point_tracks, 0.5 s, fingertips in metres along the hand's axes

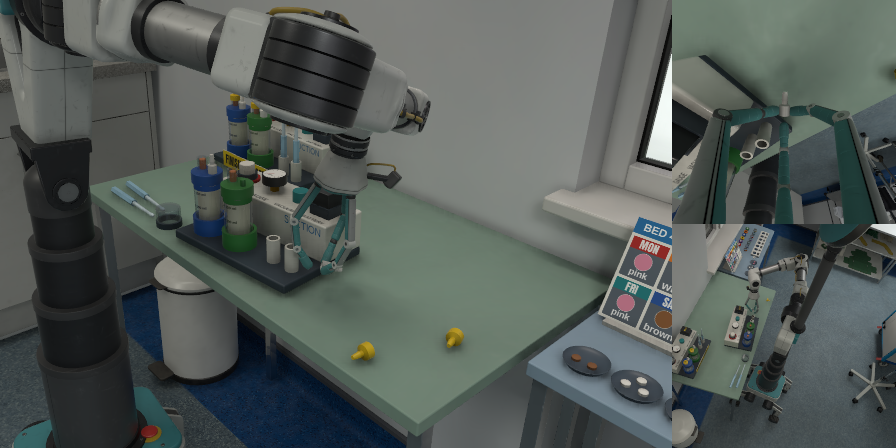R -24 67 1102, -21 88 44, -43 32 -85, 19, tips 0 -14 198, 11 9 198, -17 10 200. Base. Camera 1394, 3 -90 -44
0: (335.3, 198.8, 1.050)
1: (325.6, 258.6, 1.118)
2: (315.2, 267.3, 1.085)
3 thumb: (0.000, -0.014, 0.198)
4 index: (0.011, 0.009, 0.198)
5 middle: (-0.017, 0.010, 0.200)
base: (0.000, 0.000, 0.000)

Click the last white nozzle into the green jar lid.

0: (308.8, 176.6, 1.033)
1: (300.7, 240.7, 1.096)
2: (304.8, 247.5, 1.076)
3 thumb: (0.000, -0.009, 0.197)
4 index: (0.007, 0.002, 0.196)
5 middle: (-0.017, 0.010, 0.199)
